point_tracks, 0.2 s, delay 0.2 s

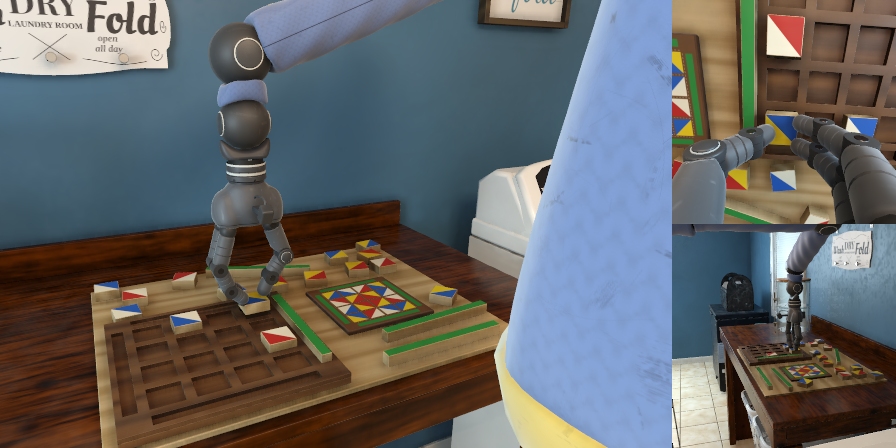R -139 102 816, -1 96 29, -89 12 -43, 19, tips 0 -22 177, 15 19 178, -15 19 179. Base. Camera 1310, 1 -96 -29
0: (247.1, 215.0, 0.781)
1: (261.5, 283.6, 0.824)
2: (238.5, 287.8, 0.807)
3: (0.000, -0.022, 0.177)
4: (0.015, 0.019, 0.178)
5: (-0.015, 0.019, 0.179)
base: (0.000, 0.000, 0.000)

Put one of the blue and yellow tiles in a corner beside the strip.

0: (247.9, 221.2, 0.786)
1: (257.8, 289.9, 0.826)
2: (243.8, 292.5, 0.815)
3: (0.000, -0.013, 0.174)
4: (0.015, 0.013, 0.176)
5: (-0.015, 0.012, 0.177)
